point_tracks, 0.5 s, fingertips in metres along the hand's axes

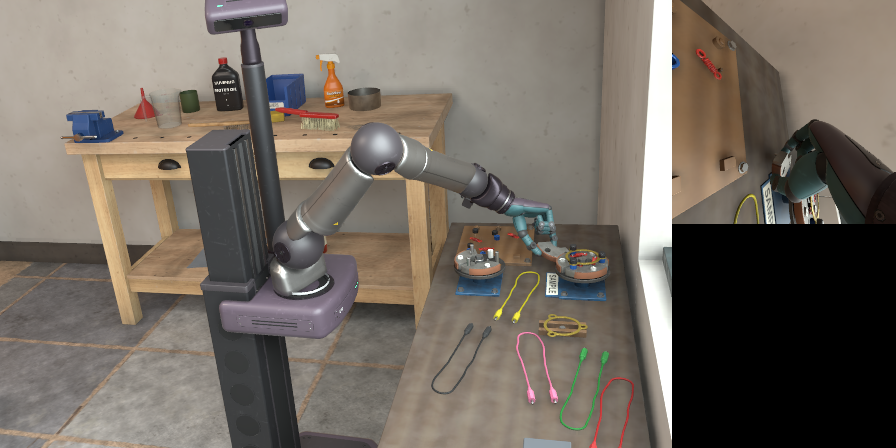R 481 53 1746, 40 91 -7, 88 -36 33, 17, tips 15 24 124, 15 69 125, 6 45 63, -10 43 56, -22 42 51. Base. Camera 829, -10 -91 -39
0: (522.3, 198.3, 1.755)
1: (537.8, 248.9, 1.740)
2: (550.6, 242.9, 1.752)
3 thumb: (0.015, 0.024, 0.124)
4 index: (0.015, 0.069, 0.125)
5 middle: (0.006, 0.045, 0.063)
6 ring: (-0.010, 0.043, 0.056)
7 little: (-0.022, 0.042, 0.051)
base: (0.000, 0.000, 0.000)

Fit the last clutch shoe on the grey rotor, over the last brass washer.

0: (541.0, 183.1, 1.720)
1: (543.1, 233.7, 1.753)
2: (552.5, 231.7, 1.753)
3 thumb: (0.017, 0.044, 0.119)
4 index: (0.018, 0.051, 0.120)
6 ring: (-0.010, 0.043, 0.055)
7 little: (-0.021, 0.041, 0.051)
